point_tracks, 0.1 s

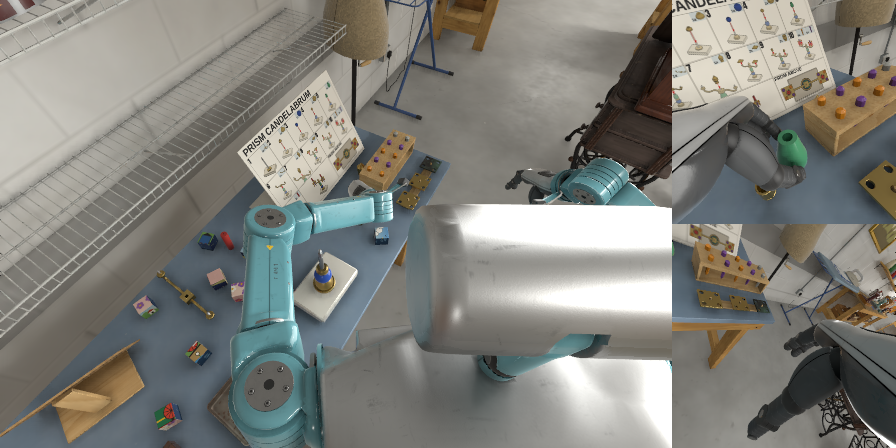R 451 -50 832, 3 56 83, -9 -82 56, 96, tips 15 -12 123, 21 106 124, 4 106 125. L 99 -78 1009, 36 17 92, 74 54 -39, 21, tips 15 -20 124, 14 -69 125, 7 -43 65. Base. Camera 875, -3 -56 -83
0: (542.8, 168.9, 0.732)
1: (529.0, 222.2, 0.799)
2: (510.2, 184.7, 0.864)
3: (0.015, -0.012, 0.123)
4: (0.021, 0.106, 0.124)
5: (0.004, 0.106, 0.125)
10: (356.2, 185.9, 0.898)
11: (373.9, 200.2, 1.001)
12: (363.1, 193.2, 1.017)
13: (0.015, -0.020, 0.124)
14: (0.014, -0.069, 0.125)
15: (0.007, -0.043, 0.065)
base: (0.000, 0.000, 0.000)

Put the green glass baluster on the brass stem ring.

0: (542.8, 169.0, 0.732)
1: (529.1, 222.3, 0.799)
2: (510.3, 184.7, 0.864)
10: (348.3, 180.2, 0.861)
11: (367.6, 197.0, 0.961)
12: (361.5, 191.4, 0.973)
13: (0.016, -0.041, 0.119)
14: (0.017, -0.050, 0.119)
15: (0.007, -0.044, 0.063)
